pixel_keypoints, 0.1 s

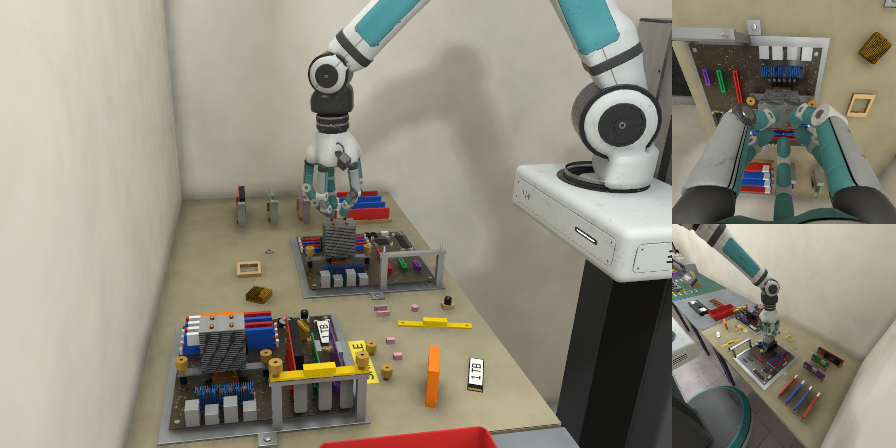R -2 -35 1128, 3 92 40, -73 -25 63, 27, tips 0 -22 147, 21 -6 147, 13 17 147, -13 17 147, -21 -6 147. Base. Camera 1332, 1 -93 -38

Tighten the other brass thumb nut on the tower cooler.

R487382495503473505482472491i500500500m500500500r500501500l500500500
